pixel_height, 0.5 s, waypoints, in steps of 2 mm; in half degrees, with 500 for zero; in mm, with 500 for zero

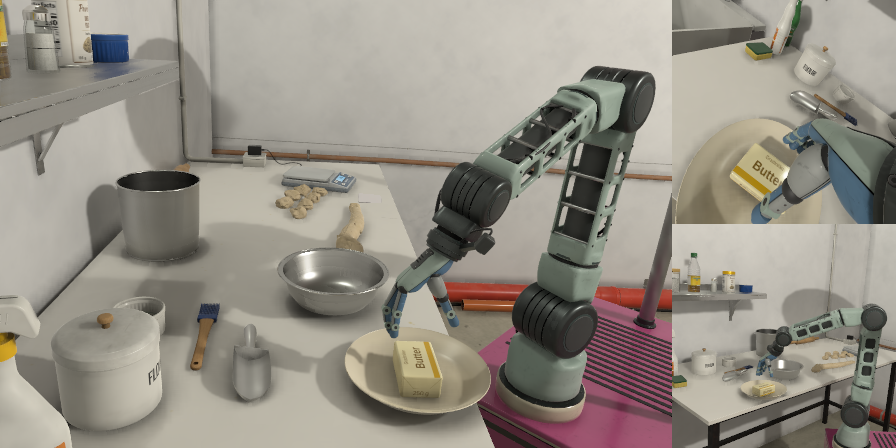R 156 429 744, 19 97 -16, -98 18 -7, 81, tips 13 -7 104, 18 86 105, 3 86 105, -10 86 102, -23 83 88. Camera 1392, 2 34 94, 100 -5 0

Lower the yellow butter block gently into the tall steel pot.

R416361449499500500500t500500500m500500500r500500500l499503499
